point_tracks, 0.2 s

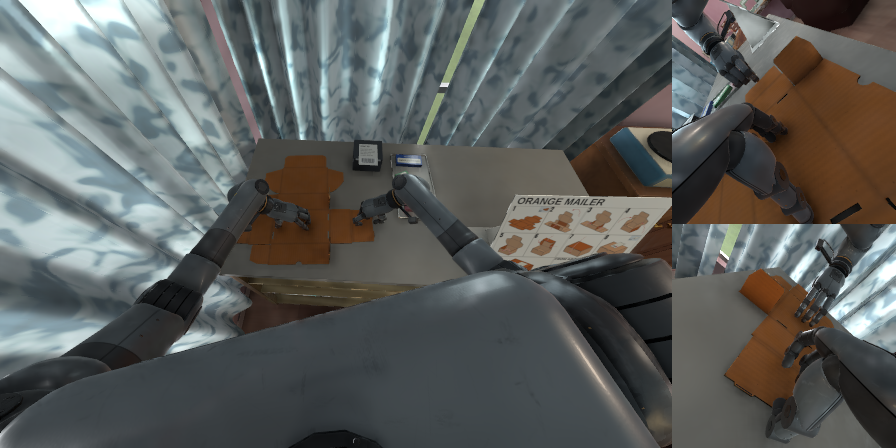R 116 -4 831, -11 47 88, -99 -3 -11, 25, tips 17 18 107, 27 75 109, 6 44 76, -13 40 67. L -162 5 830, 3 39 92, -100 3 3, 93, tips 16 10 122, 28 -100 126, 6 -101 124, -18 -102 121. Base. Head -14 62. Camera 1529, 0 -47 -88
0: (374.7, 204.4, 0.726)
1: (372.1, 222.2, 0.834)
2: (360.3, 221.8, 0.829)
3: (0.017, 0.018, 0.107)
4: (0.027, 0.075, 0.109)
5: (0.006, 0.044, 0.076)
6: (-0.013, 0.040, 0.067)
10: (283.4, 210.0, 0.719)
11: (276.2, 224.9, 0.831)
12: (306.6, 224.1, 0.828)
13: (0.016, 0.010, 0.122)
14: (0.028, -0.100, 0.126)
15: (0.006, -0.101, 0.124)
16: (-0.018, -0.102, 0.121)
base: (0.000, 0.000, 0.000)
head: (-0.246, 1.081)

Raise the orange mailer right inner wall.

0: (374.8, 205.7, 0.739)
1: (372.4, 223.1, 0.847)
2: (360.7, 222.8, 0.842)
5: (0.006, 0.045, 0.075)
10: (283.6, 212.4, 0.732)
11: (278.4, 227.0, 0.843)
12: (304.4, 226.4, 0.841)
13: (0.016, 0.005, 0.124)
14: (0.028, -0.099, 0.126)
15: (0.006, -0.100, 0.125)
base: (0.000, 0.000, 0.001)
